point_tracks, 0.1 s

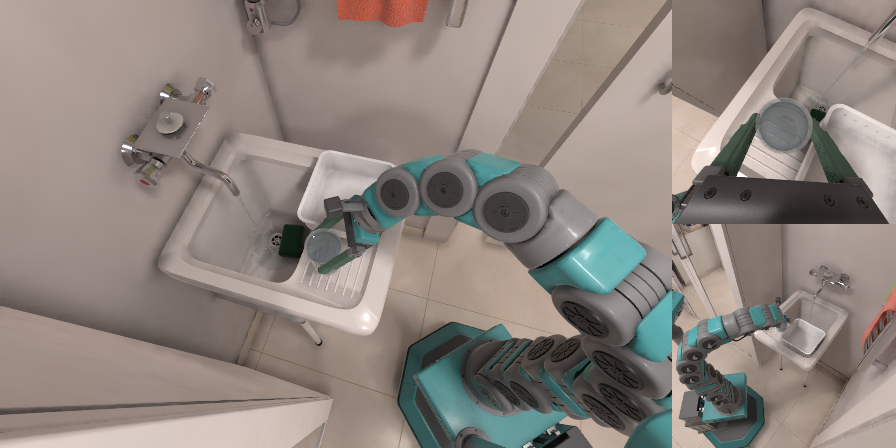R -25 48 657, -56 43 70, -12 -89 45, 70. Camera 1466, -6 -45 -89
0: (360.3, 220.6, 0.572)
1: (324.2, 270.3, 0.637)
2: (319.3, 227.1, 0.677)

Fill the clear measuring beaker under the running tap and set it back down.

0: (360.4, 220.6, 0.572)
1: (324.2, 269.7, 0.637)
2: (319.4, 227.4, 0.676)
